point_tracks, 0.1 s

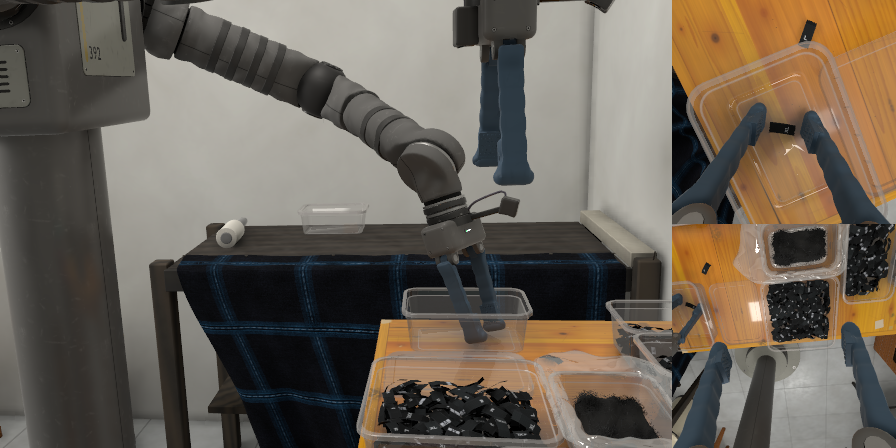R 164 -61 676, 4 98 20, -6 20 -98, 124. L 214 148 978, 30 95 -3, -63 18 -75, 41. Camera 374, -4 -98 -20
0: (500.2, 38.5, 0.651)
1: (487.6, 154.8, 0.746)
2: (513.2, 171.8, 0.605)
10: (457.2, 246.2, 0.981)
11: (472.6, 331.5, 0.955)
12: (492.2, 319.2, 1.001)

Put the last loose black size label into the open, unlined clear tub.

10: (457.5, 238.8, 0.979)
11: (472.9, 324.2, 0.953)
12: (492.5, 312.1, 0.999)
